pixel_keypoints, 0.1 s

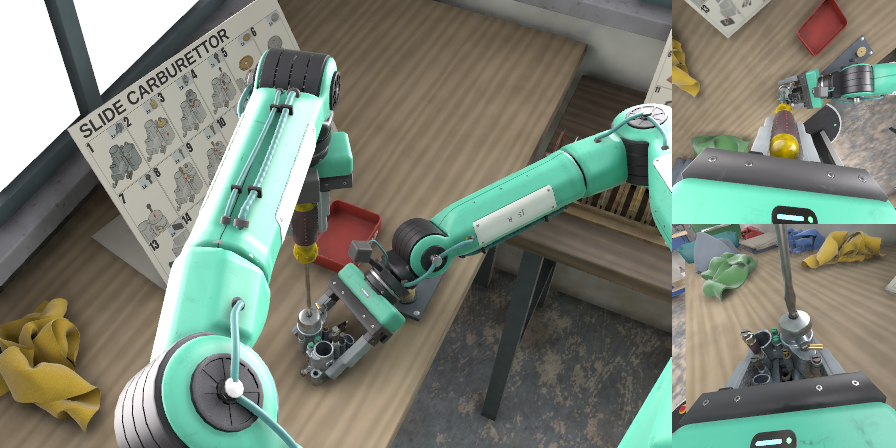R -26 179 1206, -72 70 2, -58 -61 54, 75. L -38 -3 1018, 1 67 74, 99 -11 8, 31. Base. Camera 1053, -1 -65 -76

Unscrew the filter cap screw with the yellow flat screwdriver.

R541598500498716502465654498 L463382496475492493458491499 B500500500
